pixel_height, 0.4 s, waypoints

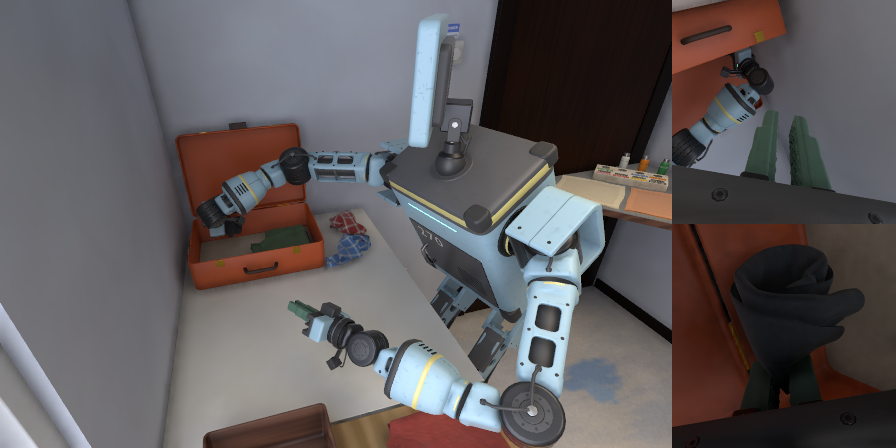R -447 682 1194, -19 62 76, 15 78 -60, 9. L -117 623 685, -78 -1 62, -54 -49 -69, 12. Base. Camera 773, -2 50 86, 100 3 0

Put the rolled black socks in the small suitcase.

R221232053506500501496 L295306150500500500500 B500500500
